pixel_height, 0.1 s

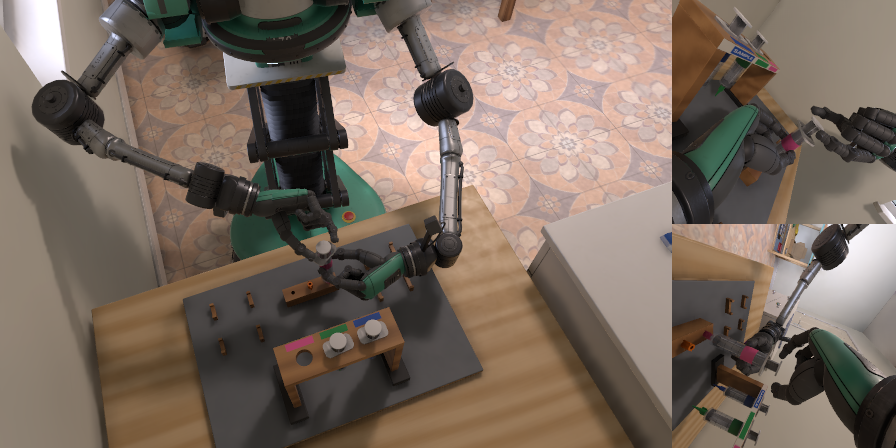R -51 811 451, 60 39 -70, 75 4 66, 26, tips 13 19 124, 21 74 125, 7 45 62, -10 44 56, -21 37 54. L -42 880 448, -93 8 37, 37 2 93, 8, tips 16 -31 124, 15 -65 125, 6 -44 64, -10 -42 57, -21 -38 54. Base. Camera 1000, -3 85 52, 100 3 0

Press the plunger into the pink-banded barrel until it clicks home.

R319242200499494498501t500499500i500500501m500500500r500500500l501500500 L328263120500500500492t501483494i502517495m500500501r500500500l501500500 B500500500
